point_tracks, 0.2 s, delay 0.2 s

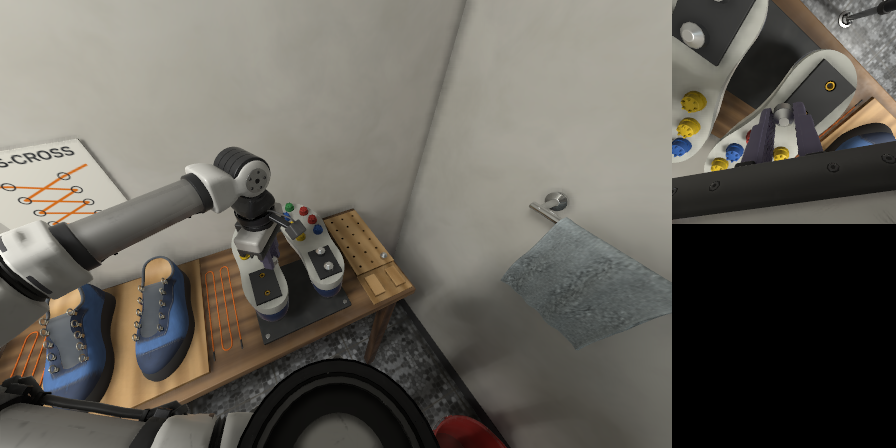R -142 76 532, 1 69 72, -22 70 -68, 21. Base. Camera 640, 0 -70 -72
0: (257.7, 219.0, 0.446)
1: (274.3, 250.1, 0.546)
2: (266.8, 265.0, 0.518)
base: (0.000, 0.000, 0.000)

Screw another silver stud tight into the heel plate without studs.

0: (243.6, 229.9, 0.446)
1: (257.3, 263.3, 0.539)
2: (259.6, 270.0, 0.526)
